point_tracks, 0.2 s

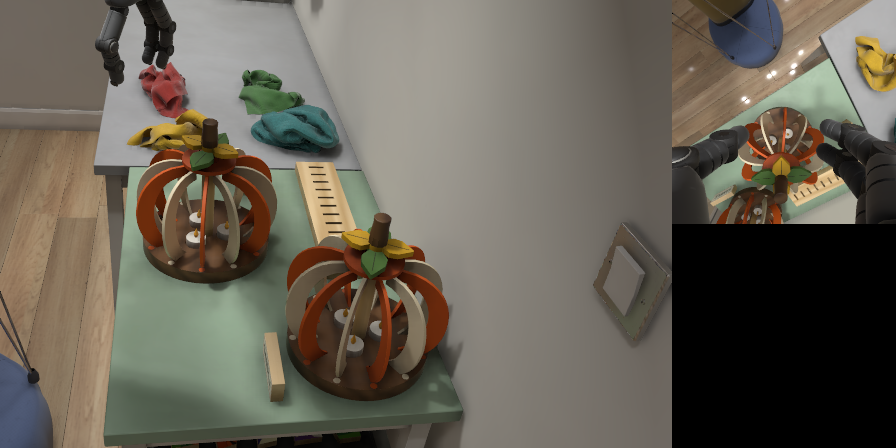R -348 -280 1198, -13 81 57, 41 -48 77, 80, tips 0 -52 176, 15 51 178, -15 50 178. Base. Camera 830, 13 -81 -57
0: (132.6, -5.9, 1.130)
1: (116.6, 71.8, 1.160)
2: (153.2, 54.5, 1.237)
3: (0.000, -0.052, 0.176)
4: (0.015, 0.051, 0.178)
5: (-0.015, 0.050, 0.178)
base: (0.000, 0.000, 0.000)

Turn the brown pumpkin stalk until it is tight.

done
